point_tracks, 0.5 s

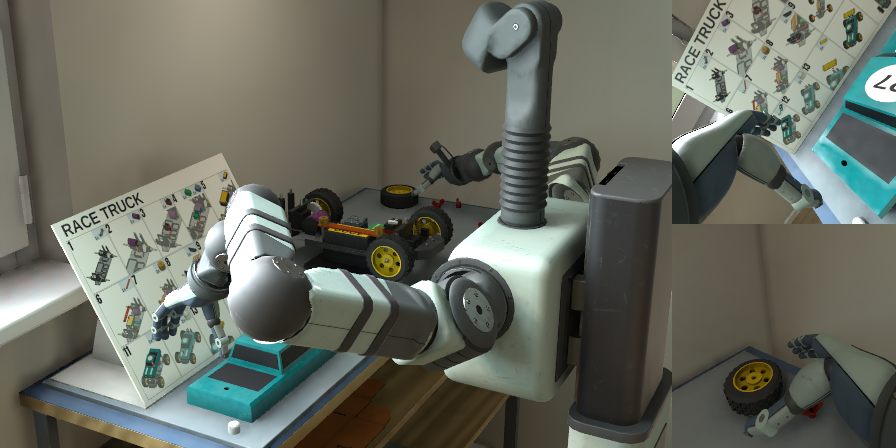R 189 -94 2297, -75 47 47, 27 -43 86, 81, tips 13 -19 98, 18 98 99, 3 99 100, -10 99 97. L -201 171 1444, 1 94 33, 77 20 -60, 81, tips 13 16 99, 17 -95 101, 4 -96 102, -11 -96 99. Base. Camera 772, -1 -94 -35
0: (459.8, 155.7, 2.241)
1: (413.3, 191.0, 2.254)
2: (421.9, 173.5, 2.341)
3: (0.013, -0.019, 0.098)
4: (0.018, 0.098, 0.099)
5: (0.003, 0.099, 0.100)
6: (-0.010, 0.099, 0.097)
10: (189.9, 264.6, 1.404)
11: (219.7, 351.7, 1.414)
12: (171.6, 332.7, 1.474)
13: (0.013, 0.016, 0.099)
14: (0.017, -0.095, 0.101)
15: (0.004, -0.096, 0.102)
16: (-0.011, -0.096, 0.099)
base: (0.000, 0.000, 0.000)

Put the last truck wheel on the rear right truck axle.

0: (442.0, 166.6, 2.265)
1: (396.2, 201.6, 2.278)
2: (405.2, 184.0, 2.365)
3: (0.012, -0.020, 0.098)
10: (189.7, 264.7, 1.404)
11: (219.5, 351.8, 1.414)
12: (171.4, 332.8, 1.475)
14: (0.018, -0.096, 0.100)
15: (0.003, -0.097, 0.101)
16: (-0.010, -0.096, 0.099)
